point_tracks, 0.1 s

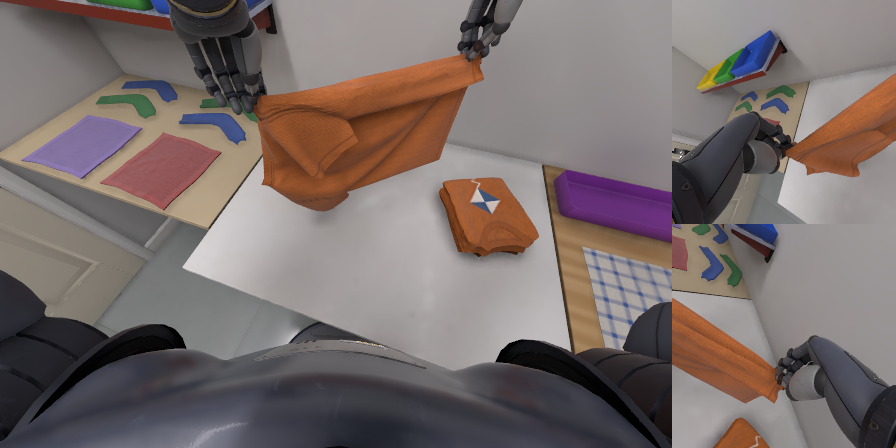R 236 -291 384, 0 51 86, -38 -80 47, 0, tips 19 49 121, 23 60 126, 4 54 125, -12 49 122, -28 51 109. L -110 -167 311, 0 51 86, 38 80 -47, 0, tips 13 -59 116, 25 -55 125, 3 -53 124, -12 -50 122, -28 -52 110. Camera 543, 0 -51 -86
0: (523.8, -58.4, 0.280)
1: (477.0, 55.5, 0.379)
2: (469.1, 50.4, 0.388)
3: (0.019, 0.049, 0.121)
4: (0.023, 0.060, 0.126)
5: (0.004, 0.054, 0.125)
6: (-0.012, 0.049, 0.122)
7: (-0.028, 0.051, 0.109)
10: (216.4, -22.8, 0.208)
11: (257.2, 106.6, 0.307)
12: (254.1, 98.7, 0.316)
13: (0.013, -0.059, 0.116)
14: (0.025, -0.055, 0.125)
15: (0.003, -0.053, 0.124)
16: (-0.012, -0.050, 0.122)
17: (-0.028, -0.052, 0.110)

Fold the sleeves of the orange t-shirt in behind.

0: (507.4, -48.1, 0.297)
1: (466.6, 58.4, 0.396)
2: (459.3, 53.3, 0.406)
3: (0.020, 0.075, 0.105)
4: (0.019, 0.035, 0.115)
5: (0.005, 0.044, 0.120)
10: (217.0, -12.7, 0.224)
11: (255.7, 107.0, 0.323)
12: (252.7, 99.5, 0.332)
13: (0.019, -0.073, 0.107)
14: (0.020, -0.036, 0.116)
15: (0.004, -0.045, 0.120)
16: (-0.012, -0.051, 0.122)
17: (-0.027, -0.052, 0.109)
